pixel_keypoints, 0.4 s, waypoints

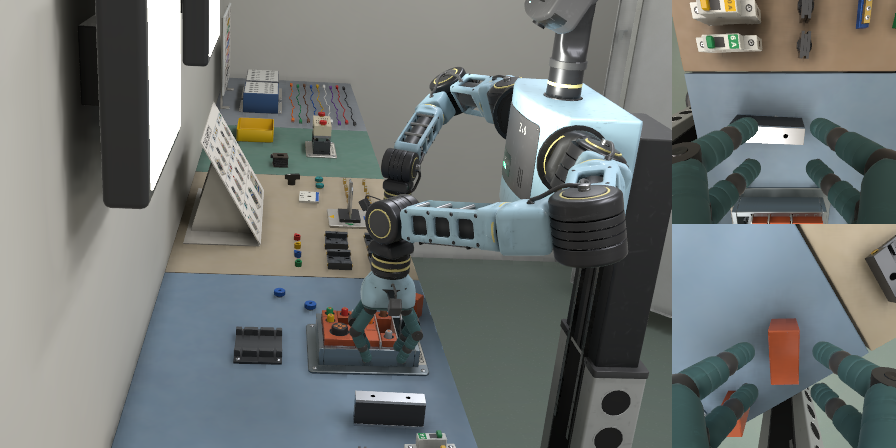R 125 79 1919, -6 93 36, 52 -28 81, 42, tips 19 -29 131, 19 29 131, -19 29 131, -19 -29 131. L 75 198 1367, -6 93 35, -100 -4 -7, 38, tips 19 27 131, 19 -27 132, -19 -27 131, -19 26 131. Base. Camera 1722, 6 -93 -36

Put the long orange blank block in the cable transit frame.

R557500506t500500500m500500500r500500500 L552582500530683500563685500t500500500i500500500m500500500r500500500 B500500500
